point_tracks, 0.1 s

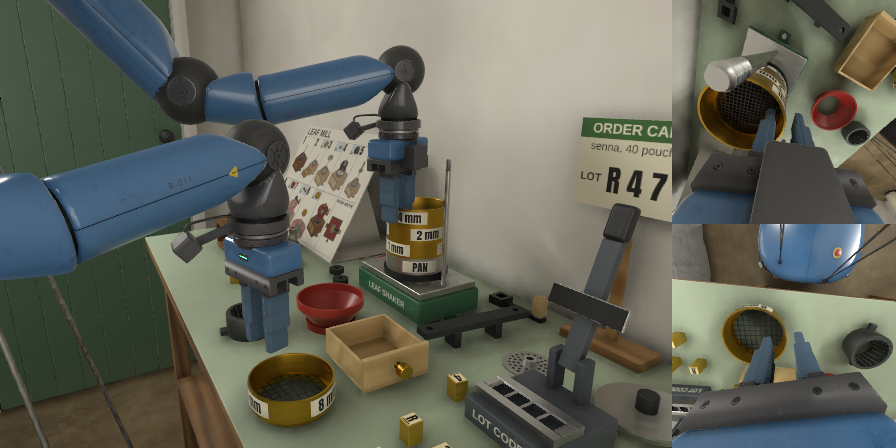R -86 137 594, 2 96 27, -69 -18 70, 30. L 101 -18 793, 2 96 27, -74 20 -65, 26. Base. Camera 361, -2 -96 -27
0: (260.2, 240.9, 0.562)
1: (278.1, 340.4, 0.576)
2: (254.5, 326.5, 0.611)
10: (397.6, 138.8, 0.760)
11: (387.0, 214.6, 0.778)
12: (405.0, 209.6, 0.808)
base: (0.000, 0.000, 0.000)

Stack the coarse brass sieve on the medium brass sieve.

0: (259.8, 249.7, 0.564)
1: (277.6, 348.6, 0.578)
2: (254.1, 334.3, 0.613)
10: (397.4, 131.9, 0.758)
11: (387.0, 208.2, 0.775)
12: (405.1, 203.4, 0.805)
